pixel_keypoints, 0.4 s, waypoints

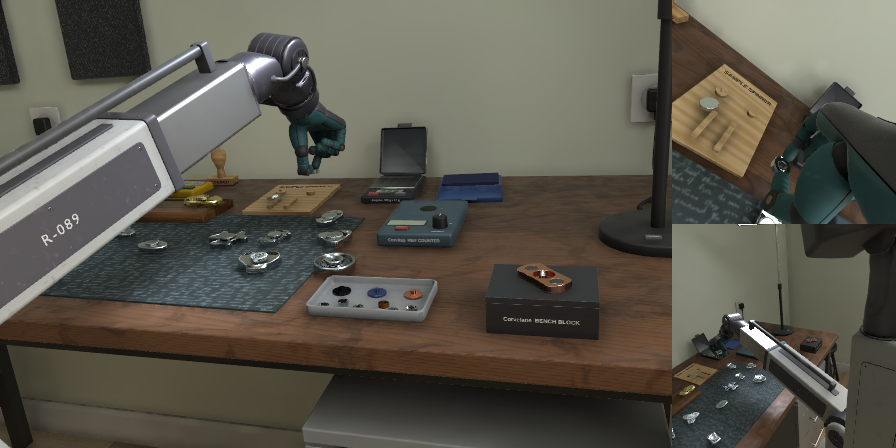R -35 -84 1134, 9 94 33, 38 -34 86, 0, tips 18 32 104, 18 62 105, 7 33 72, -8 29 66, -17 31 58. Base. Camera 348, -10 -94 -31

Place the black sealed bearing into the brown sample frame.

R522330363524454373533445376t500503498i500495497m500500500r500500498l500500502 B500500500
